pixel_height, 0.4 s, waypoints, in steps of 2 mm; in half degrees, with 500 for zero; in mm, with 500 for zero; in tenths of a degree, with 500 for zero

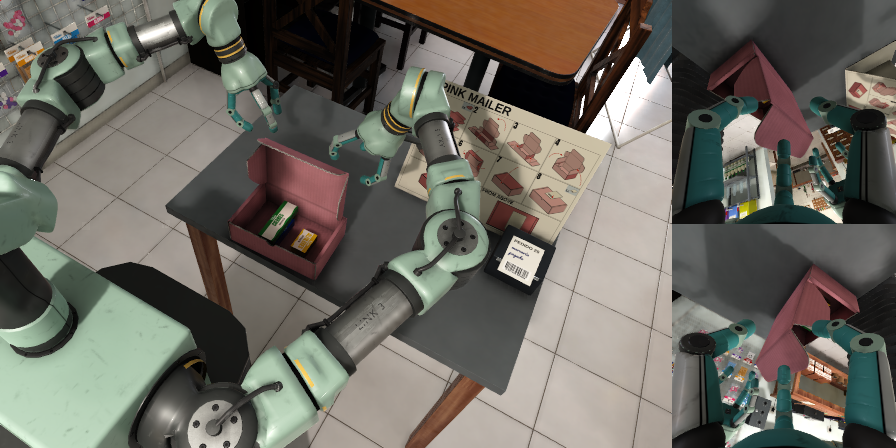R 92 694 695, -36 90 23, -46 4 -89, 72, tips 0 -45 147, 38 22 146, -38 22 146. L -102 694 801, 39 90 -17, 50 -5 87, 67, tips 0 41 147, 36 -21 147, -36 -21 147. Base. Camera 1753, 6 80 60, 100 -7 0

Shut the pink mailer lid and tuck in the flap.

R353157530500500499499t500500500i500500500m500500500 L265119529500500500499t500500500i500500500m500499500 B500500500
